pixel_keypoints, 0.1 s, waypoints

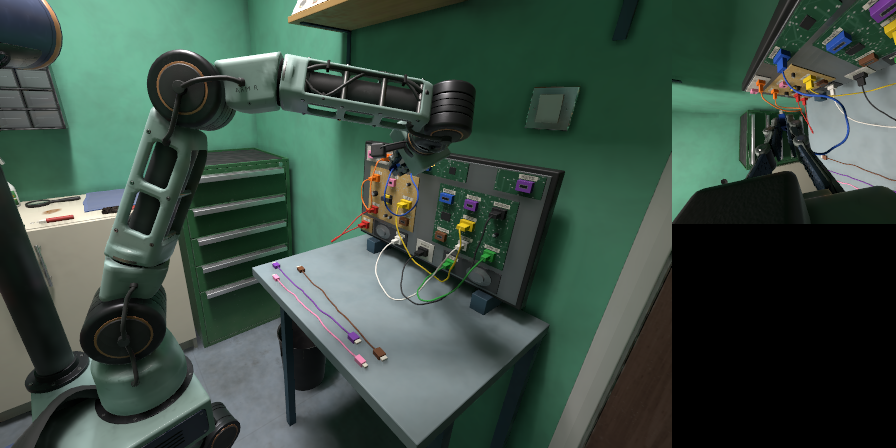R 142 -135 715, -7 8 99, 49 87 -4, 10. Base. Camera 488, 2 -93 -37

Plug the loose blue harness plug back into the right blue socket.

R585419504568420502571432506 B500500500
